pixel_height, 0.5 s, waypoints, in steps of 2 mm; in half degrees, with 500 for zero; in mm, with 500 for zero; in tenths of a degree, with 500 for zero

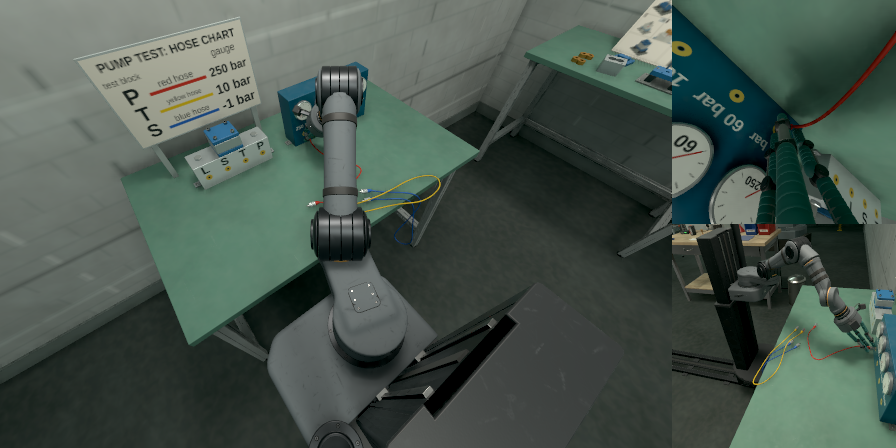R -106 662 869, -37 76 54, 43 65 -62, 27. Base. Camera 1518, 0 83 56, 100 0 0

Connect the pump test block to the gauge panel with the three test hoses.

R310133436499500499500 B500500500
